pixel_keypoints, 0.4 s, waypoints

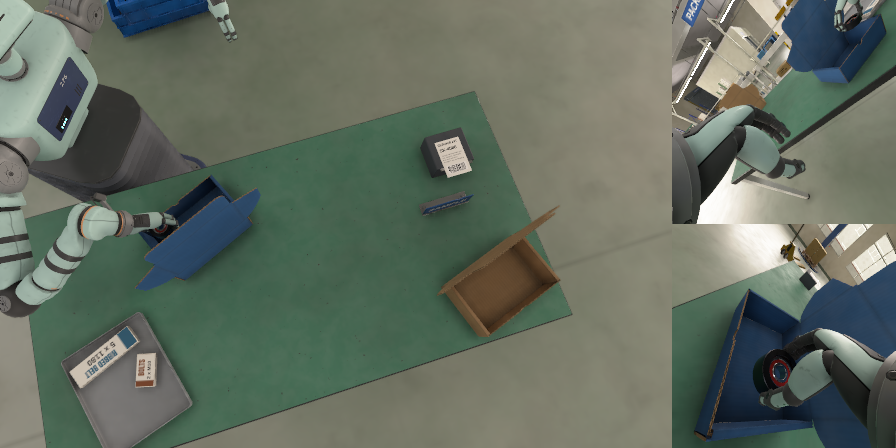R -471 6 1157, -1 25 97, 98 -21 7, 53, tips 12 5 105, 18 70 106, 3 70 105. L -300 -529 1182, 8 39 92, -48 -79 38, 36, tips 12 -14 105, 18 -64 105, 4 -63 105. Base. Camera 1259, 0 -25 -97

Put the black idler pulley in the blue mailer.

R342442527346469524367458524t501518498i499488499m500494499 L376157501387204501395223501t500500500i500500500m500499500 B500500500
